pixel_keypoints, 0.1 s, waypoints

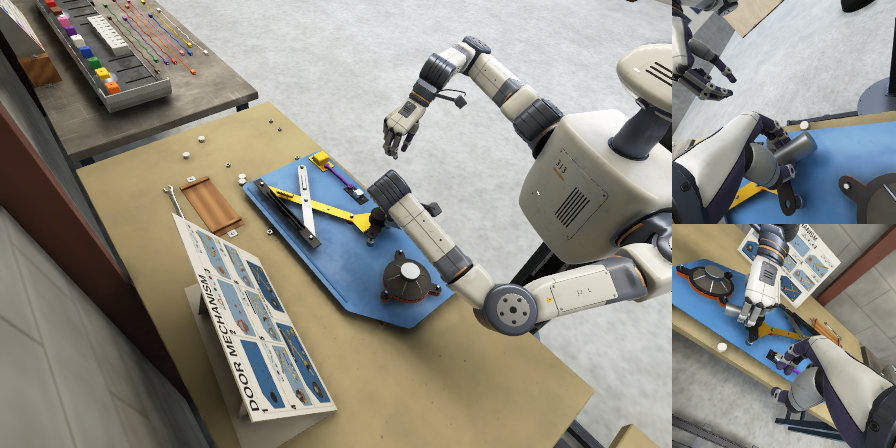R 177 -206 1041, -5 63 77, -77 46 -43, 26, tips 14 26 124, 24 67 125, 6 67 125, -10 40 66, -21 39 60. L 145 -13 983, -9 63 77, -37 70 -61, 25, tips 15 -26 124, 24 -66 125, 6 -67 125, -10 -43 56, -22 -42 51. Base. Camera 826, 6 -63 -77

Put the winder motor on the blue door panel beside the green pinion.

R570334500568384501555395498t500498499i500501499r500500500l500501500 L563447505552500509555487500t503471489i498515495m499515494r500501501l501501501 B500500500
